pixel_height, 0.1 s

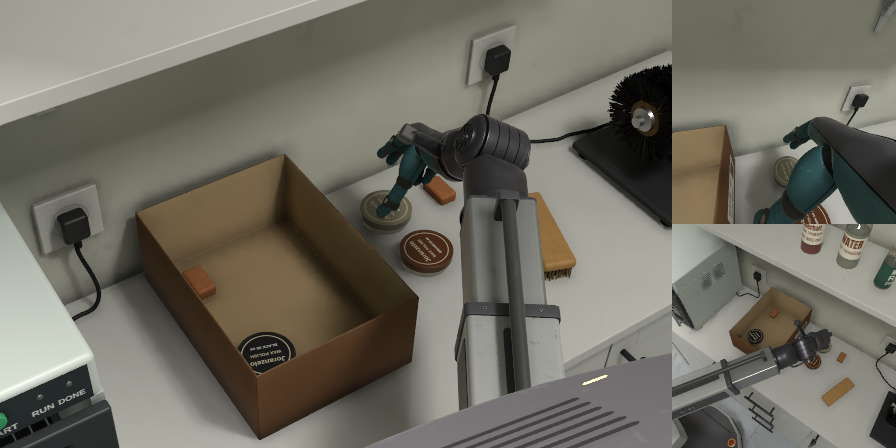R 89 958 1071, -54 84 5, 8 -1 100, 93, tips 15 -7 122, 23 101 120, 6 102 123, -9 31 78, -18 32 71. Camera 1096, 2 70 72, 100 -2 0

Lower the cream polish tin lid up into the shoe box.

R393183110500518500500t500500500i500500500m500500500r500500500l500500500
